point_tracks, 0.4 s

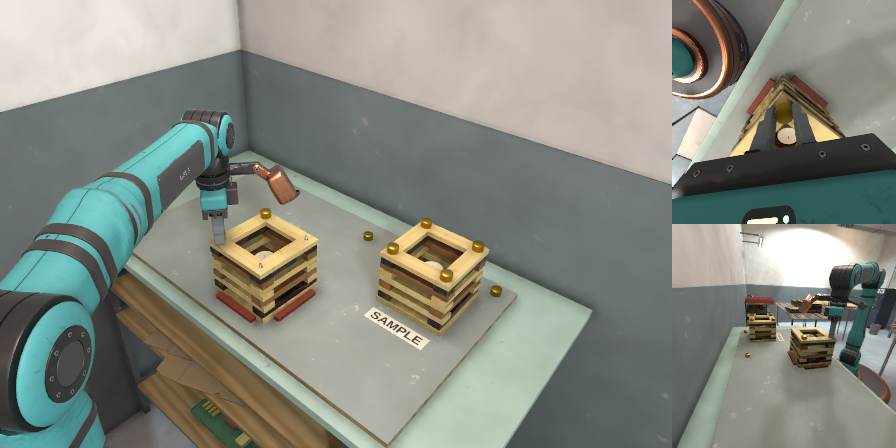R -239 21 1066, -2 82 57, -18 -56 81, 24. Base. Camera 789, 2 -82 -57
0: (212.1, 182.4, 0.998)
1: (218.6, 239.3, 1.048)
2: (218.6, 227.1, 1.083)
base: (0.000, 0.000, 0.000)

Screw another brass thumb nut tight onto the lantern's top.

0: (212.4, 182.4, 0.999)
1: (215.1, 235.3, 1.060)
2: (222.6, 230.9, 1.073)
